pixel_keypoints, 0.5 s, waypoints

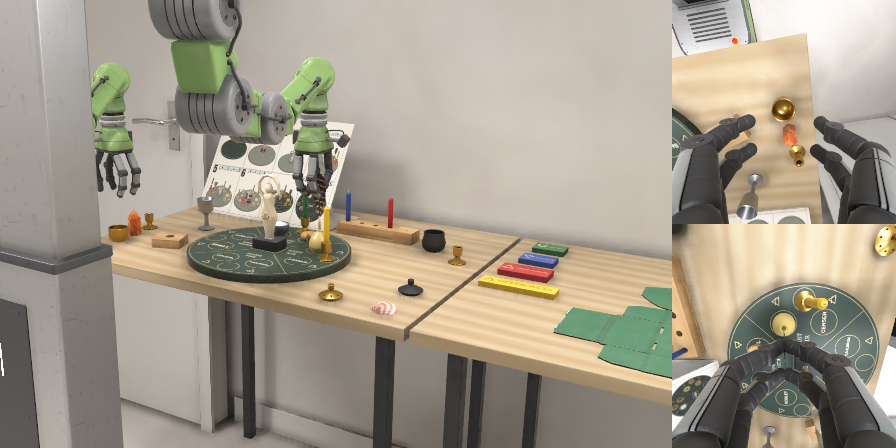R -51 -74 1787, -1 96 26, -51 22 -83, 0, tips 18 -4 146, 18 7 146, -18 6 146, -18 -4 146. L -531 -87 1908, -2 96 26, -76 -18 62, 64, tips 18 40 147, 18 -40 147, -18 -40 146, -18 40 146. Base. Camera 563, 1 -96 -27

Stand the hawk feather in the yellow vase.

R477371500t500498500i500501500m500501500r500499500 L279424509274491507292499513t500491500i500508500m500508500r500492500 B500500500
